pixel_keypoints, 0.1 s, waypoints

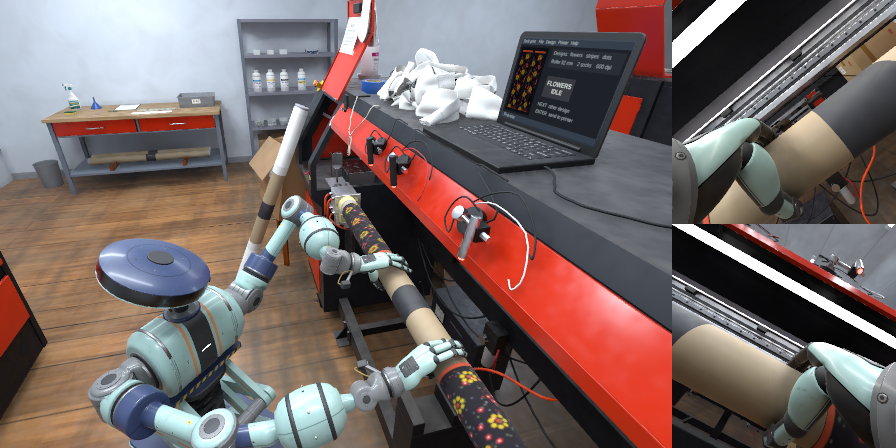R 262 324 872, 84 22 50, 43 -83 -35, 80, tips 14 -1 124, 20 94 127, 3 94 125, -13 94 121. L 181 177 1155, 56 63 54, -79 60 13, 83, tips 14 -4 124, 22 -106 124, 3 -99 126, -13 -99 122. Camera 1620, 0 -88 -47

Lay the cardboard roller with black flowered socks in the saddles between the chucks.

R569698495594725497619676491t502492500i501508499m501510500r500508500 L536547496541595497569565496t501507500i500500501m500492500r500493500
